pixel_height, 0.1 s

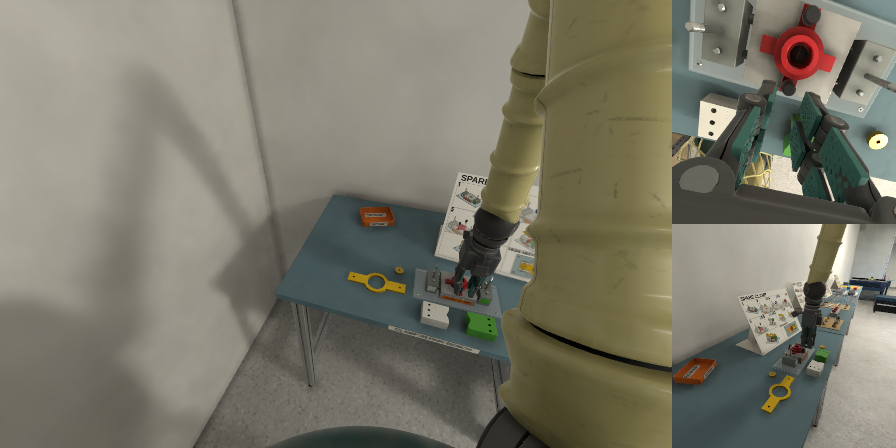R 358 601 472, 0 100 1, 95 0 -31, 24. Base. Camera 698, 0 63 78, 100 0 0

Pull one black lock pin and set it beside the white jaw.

R462288079500500500500 B500500500
